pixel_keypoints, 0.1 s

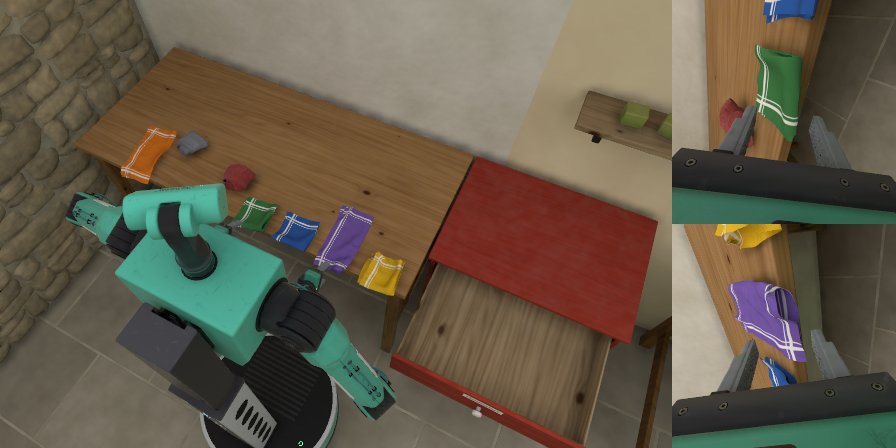R -42 170 1701, 41 -34 85, -23 86 46, 59. L -358 26 1779, 40 -34 85, -22 87 45, 59. Base. Camera 2385, -4 -52 -85

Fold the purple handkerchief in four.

R471600513489559508485586511 L381527500 B500500500
